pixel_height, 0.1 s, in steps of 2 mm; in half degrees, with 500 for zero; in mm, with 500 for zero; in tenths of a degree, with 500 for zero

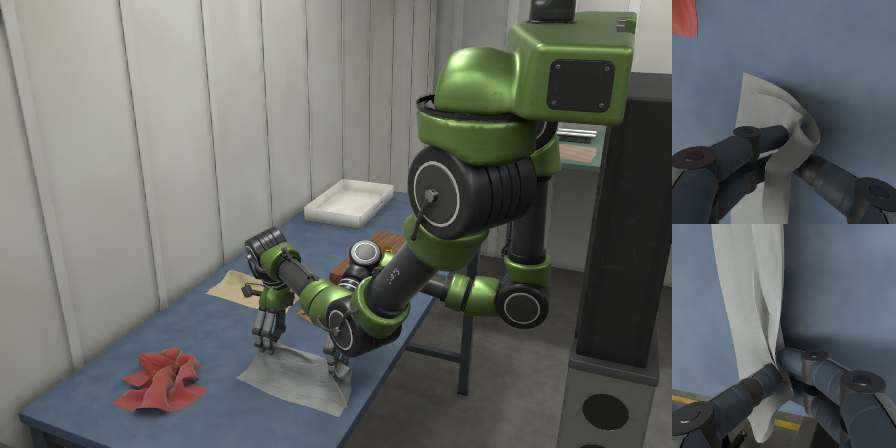R -12 776 1113, -18 92 -35, 41 40 82, 0, tips 0 -9 145, 12 4 147, -12 3 147. L -160 778 1187, -16 92 -35, 41 38 83, 0, tips 0 5 142, 12 -6 144, -12 -6 145. Base. Camera 1690, 0 38 93, 100 1 0

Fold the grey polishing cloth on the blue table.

R337364453497500501501t500522488i500482491m500483491 L271346452498500502500t500488493i500511495m500511495 B500500500
